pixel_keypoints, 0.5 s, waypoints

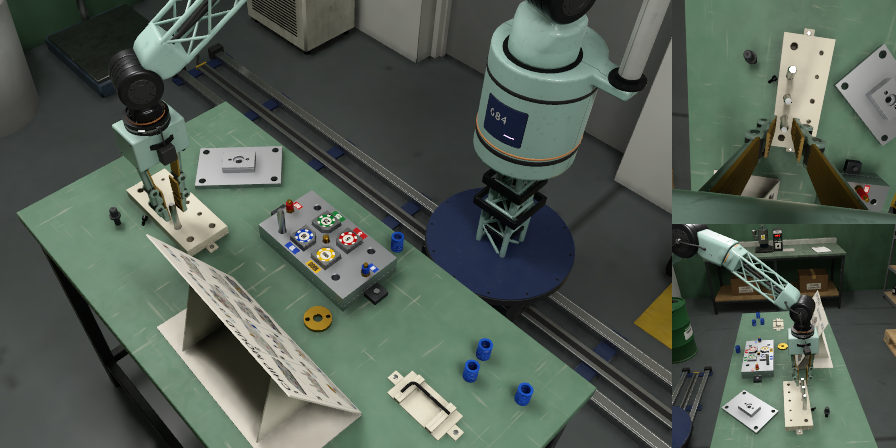R -364 -42 1514, 1 66 75, 74 -51 44, 31. Base. Camera 1198, -1 -66 -75

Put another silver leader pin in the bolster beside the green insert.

R326416505327483504346466504 B500500500
